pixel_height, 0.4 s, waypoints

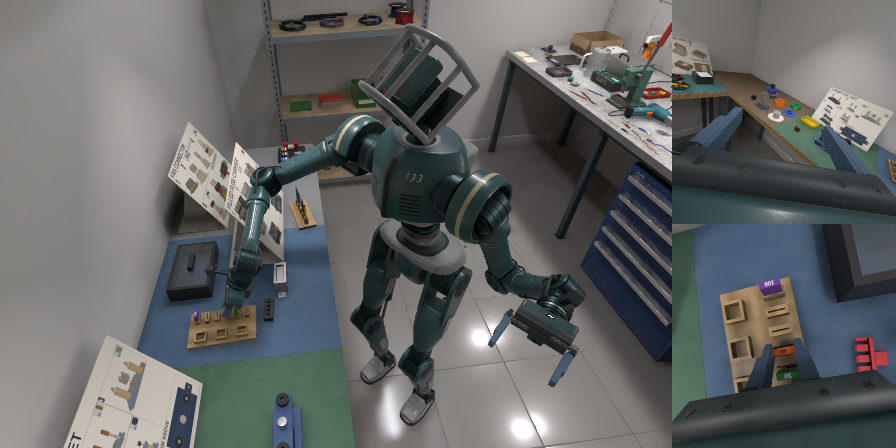R -374 983 762, -46 89 -8, -16 0 99, 28. L 333 719 420, -68 7 -73, -73 -5 68, 110. Base. Camera 1029, -3 65 76, 100 4 0

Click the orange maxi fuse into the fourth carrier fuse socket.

R224269170493509498491 B500500500
